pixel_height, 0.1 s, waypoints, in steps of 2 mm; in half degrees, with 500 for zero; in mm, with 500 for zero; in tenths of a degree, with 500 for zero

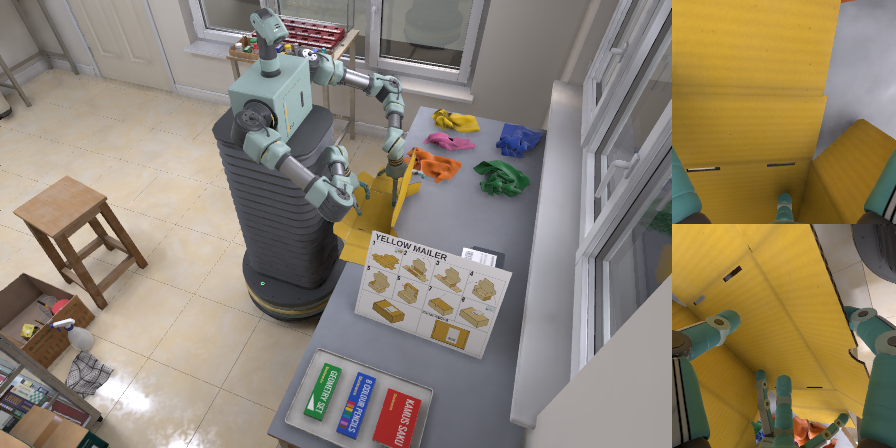R 49 1234 1206, 34 93 -13, -12 18 98, 94, tips 0 -53 146, 51 29 146, -46 26 147. L 233 1281 1350, 17 98 5, 95 -18 24, 142, tips 0 109 127, 96 -55 128, -96 -55 128. Base. Camera 2036, -2 75 67, 100 3 0

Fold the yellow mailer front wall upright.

R363200414500498501485t500500500i493496501m500501500 L398188372503500497500t500500500i493499503m505498502 B499501500
